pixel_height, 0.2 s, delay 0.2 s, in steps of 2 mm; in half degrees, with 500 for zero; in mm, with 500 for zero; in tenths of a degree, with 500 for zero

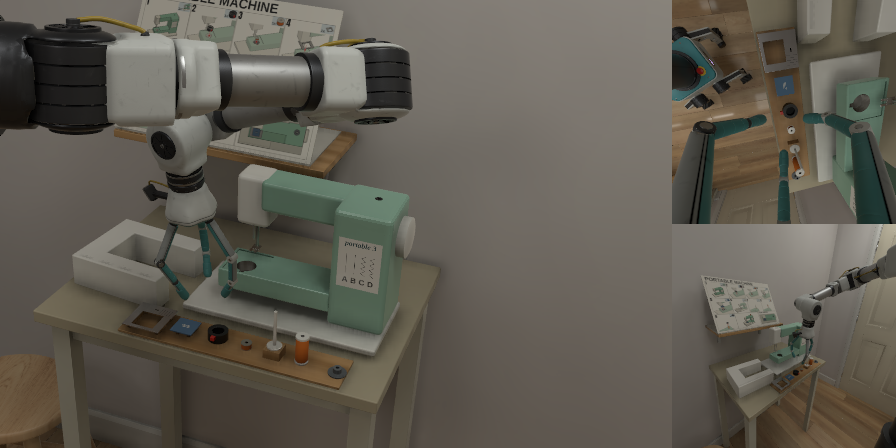R -174 821 1293, 13 99 9, 84 -16 52, 65, tips 0 -37 200, 34 20 200, -34 19 200. Base. Camera 1757, 3 47 88, 100 -6 0

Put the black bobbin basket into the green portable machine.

R218318431493430490462t500521500i482490500m518490500 B500500500
